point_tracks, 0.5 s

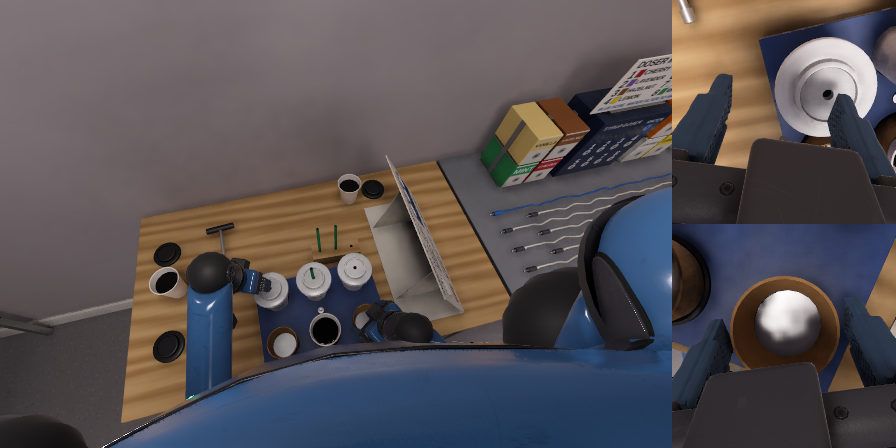R 86 254 783, -30 18 94, 71 -61 35, 88. L -214 151 732, 3 29 96, 99 11 -7, 76. Base. Head -14 60. Camera 884, 0 -50 -87
0: (387.8, 323.9, 0.670)
1: (353.0, 332.4, 0.764)
2: (380.2, 303.3, 0.801)
10: (231.7, 278.0, 0.617)
11: (268.3, 285.5, 0.728)
12: (231.0, 280.5, 0.735)
base: (0.000, 0.000, 0.000)
head: (-0.248, 1.050)

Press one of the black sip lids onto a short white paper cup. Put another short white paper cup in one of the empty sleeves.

0: (390.2, 298.3, 0.643)
1: (353.7, 311.1, 0.737)
2: (384.1, 281.9, 0.775)
10: (187.6, 261.9, 0.652)
11: (228.7, 271.4, 0.764)
12: (193.5, 266.9, 0.771)
